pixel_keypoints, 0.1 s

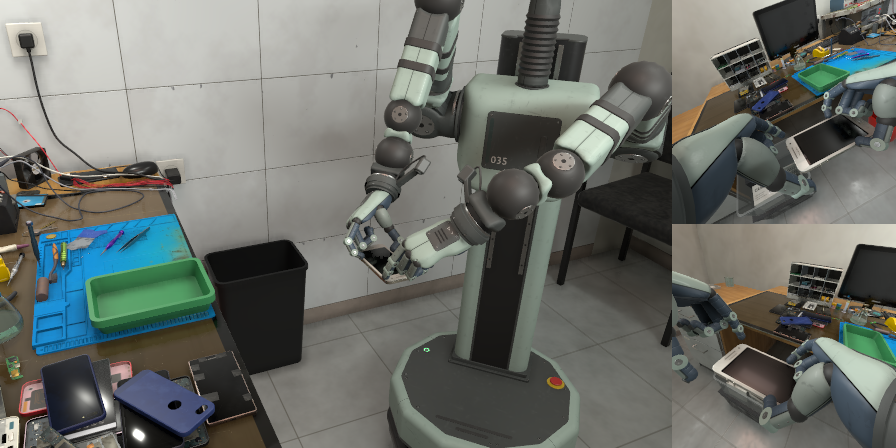R 72 54 989, 28 94 -19, -90 19 -39, 34, tips 12 8 93, 12 71 93, 6 38 53, -8 36 47. L 115 69 915, -22 58 79, 90 -20 39, 46, tips 13 1 105, 13 -80 106, 5 -36 63, -8 -33 56. Camera 622, 1 -89 -45

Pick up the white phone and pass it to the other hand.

R521448500551542497531549503t501517497i502483495m500500500r500500500 L598497501590556502552571500t500500500i500499500m500500500r500500500
